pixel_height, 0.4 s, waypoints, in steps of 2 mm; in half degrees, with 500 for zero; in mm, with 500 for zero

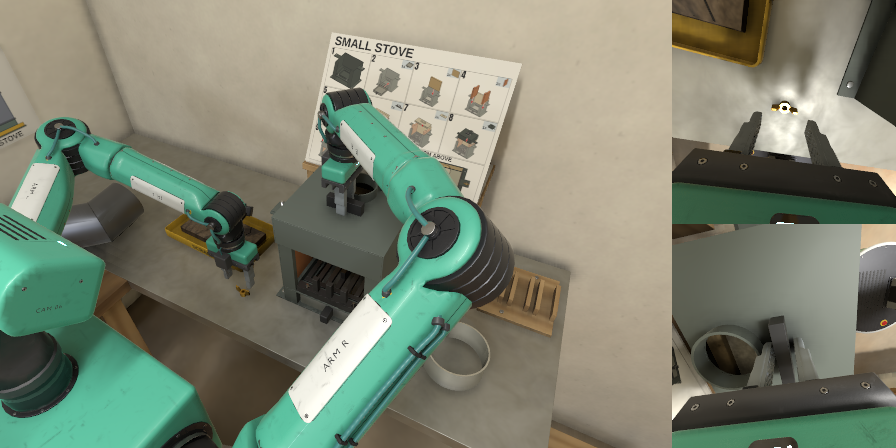R 16 546 665, 0 100 0, -46 0 -89, 25. L -240 775 663, -1 100 0, 89 1 -45, 56. Camera 1581, 0 67 74, 100 1 0

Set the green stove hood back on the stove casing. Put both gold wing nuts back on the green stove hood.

R345196526500501500500 L238277402500500500500
